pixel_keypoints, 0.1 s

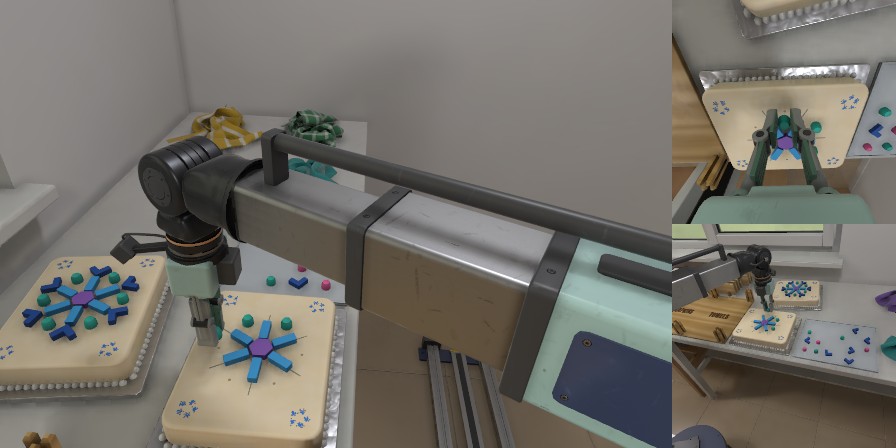R -168 139 605, -3 84 54, 8 -54 84, 16. Base. Camera 538, 3 -84 -54

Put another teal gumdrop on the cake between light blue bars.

R364554509372674511380647505 B500500500
